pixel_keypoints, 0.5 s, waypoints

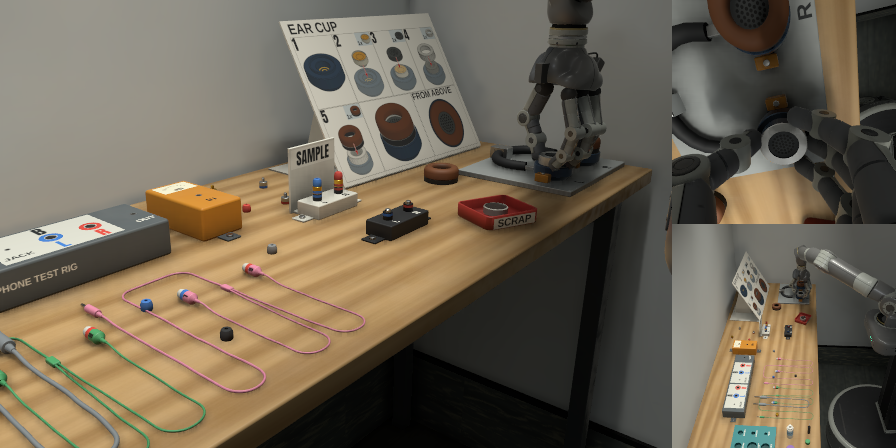R 374 -123 1137, 1 94 34, 56 27 -78, 45, tips 0 -35 176, 30 12 175, 0 33 178, -30 24 179. Camera 326, 0 -94 -34

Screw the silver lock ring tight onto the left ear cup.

R724285499719387495714396503t500517495i500499500m500490498r500484494
